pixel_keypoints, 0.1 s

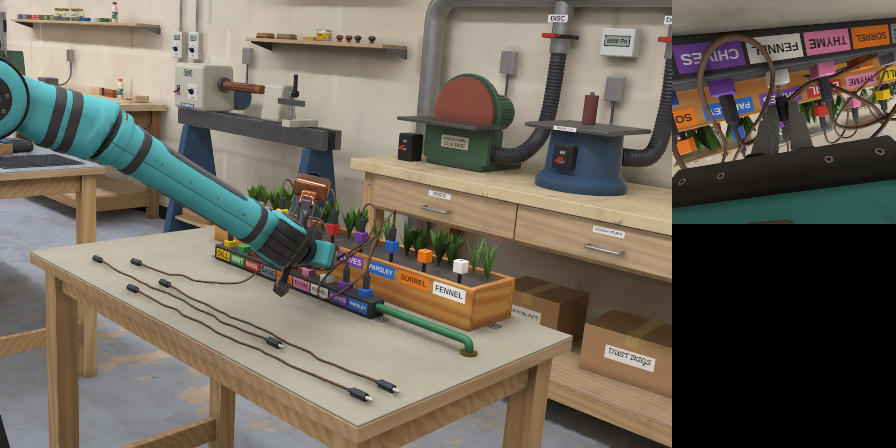R -19 75 1582, 38 22 90, -90 -15 41, 13. Camera 505, 6 -97 -22

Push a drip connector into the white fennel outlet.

R466543501494560503485558500
